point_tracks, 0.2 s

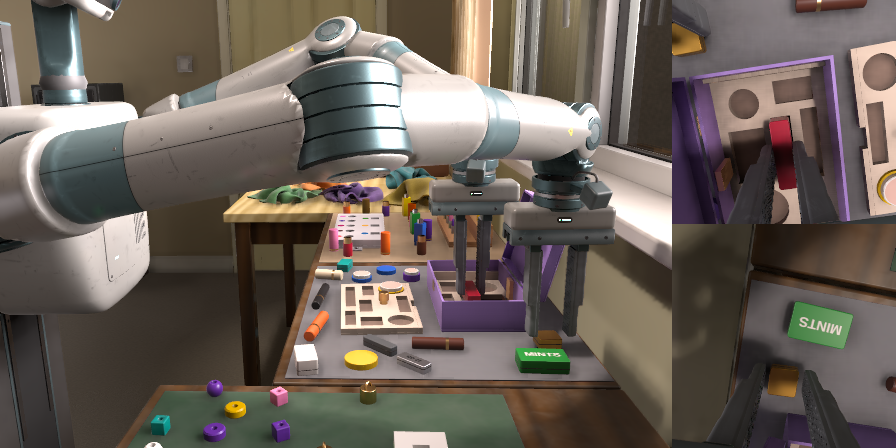R 289 136 807, 2 97 24, -100 1 3, 39. L 211 96 943, 2 97 23, -100 1 5, 19. Base. Camera 1091, -2 -97 -23
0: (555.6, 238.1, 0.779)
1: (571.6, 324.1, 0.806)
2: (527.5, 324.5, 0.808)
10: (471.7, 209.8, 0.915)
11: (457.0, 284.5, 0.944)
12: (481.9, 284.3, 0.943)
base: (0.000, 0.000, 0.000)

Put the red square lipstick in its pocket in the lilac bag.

0: (554.9, 237.4, 0.779)
1: (570.9, 323.2, 0.807)
2: (526.9, 323.6, 0.809)
10: (471.8, 209.6, 0.917)
11: (459.1, 284.2, 0.946)
12: (480.1, 284.0, 0.944)
